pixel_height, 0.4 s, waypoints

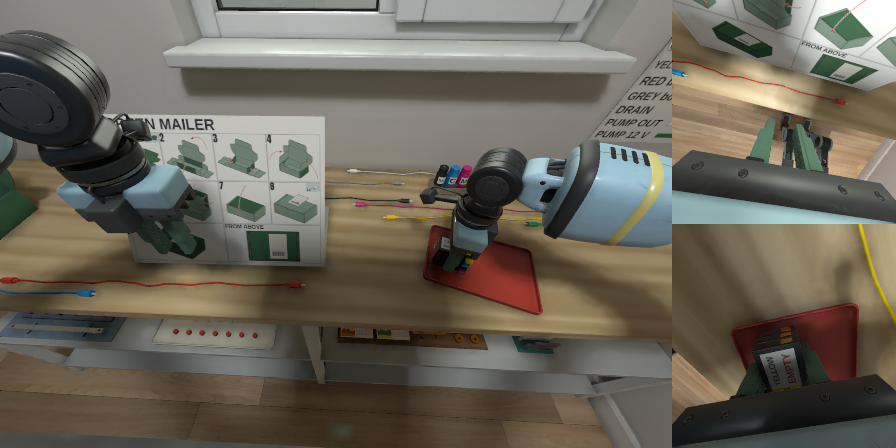R 246 430 296, 1 100 -1, 35 0 94, 42. L -235 279 214, 1 100 0, 100 -1 0, 26. Base. Camera 454, 0 74 67, 100 0 0

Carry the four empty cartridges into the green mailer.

R455246058500500500488 L174243176500500500500 B500500500
